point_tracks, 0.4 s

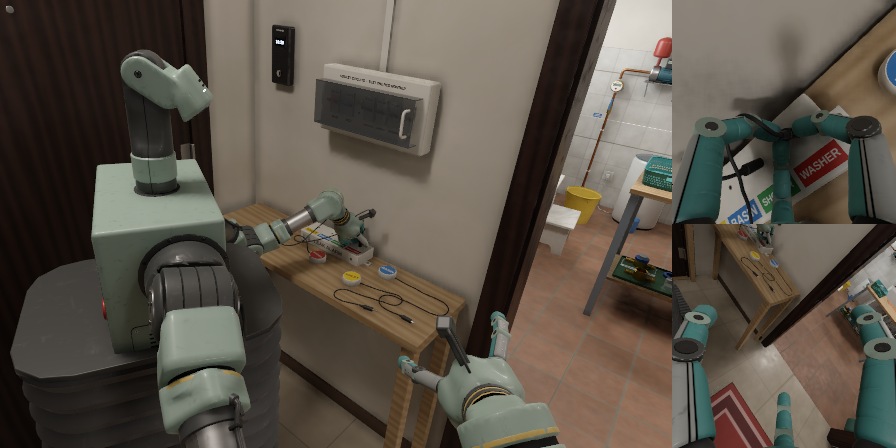R 177 199 604, 12 3 99, 99 5 -12, 142, tips 0 -82 147, 71 41 147, -71 41 147. L 85 58 1485, 44 51 74, 57 49 -67, 13, tips 0 18 132, 10 -7 129, -9 -9 130. Base. Camera 1569, 7 -89 -45
0: (483.2, 400.0, 0.485)
1: (404.6, 362.5, 0.613)
2: (525.7, 373.3, 0.594)
3: (0.000, -0.082, 0.147)
4: (0.071, 0.041, 0.147)
5: (-0.071, 0.041, 0.147)
10: (345.1, 222.1, 1.396)
11: (362.9, 242.7, 1.474)
12: (357.1, 237.8, 1.496)
13: (0.000, 0.018, 0.132)
14: (0.010, -0.007, 0.129)
15: (-0.009, -0.009, 0.130)
base: (0.000, 0.000, 0.000)

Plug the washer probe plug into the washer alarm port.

0: (482.9, 400.5, 0.484)
1: (404.3, 362.8, 0.613)
2: (525.5, 373.7, 0.594)
10: (343.9, 218.6, 1.385)
11: (363.8, 241.1, 1.457)
12: (354.1, 232.9, 1.492)
13: (0.000, 0.023, 0.133)
14: (0.026, -0.014, 0.134)
15: (-0.021, -0.012, 0.133)
